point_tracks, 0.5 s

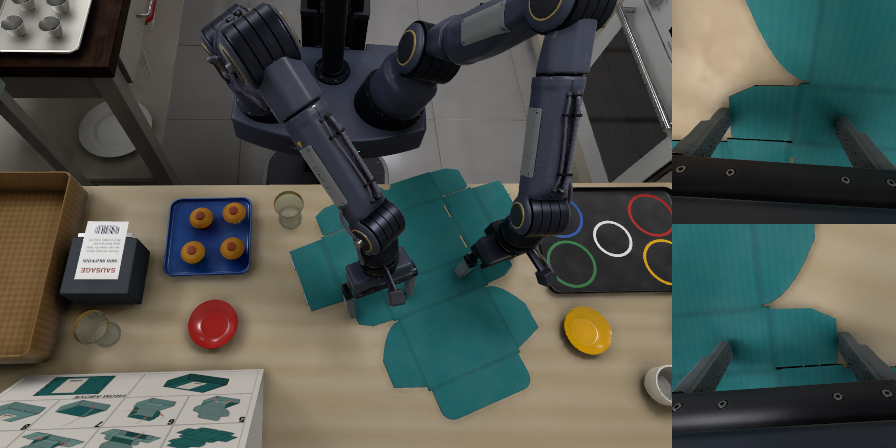R 86 148 880, 10 65 76, -93 32 -16, 110. L 307 79 924, -8 42 90, -93 30 -22, 110. Base. Camera 875, 5 -41 -91
0: (377.9, 263.4, 0.789)
1: (409.8, 287.6, 0.890)
2: (348.4, 311.0, 0.870)
10: (510.5, 238.9, 0.816)
11: (457.5, 271.9, 0.910)
12: (512.0, 251.8, 0.939)
base: (0.000, 0.000, 0.000)

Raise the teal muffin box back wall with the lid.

0: (382.1, 258.6, 0.787)
1: (414.4, 279.7, 0.890)
2: (355.5, 308.4, 0.867)
10: (514.9, 222.5, 0.823)
11: (462.7, 259.5, 0.913)
12: (513.7, 235.8, 0.948)
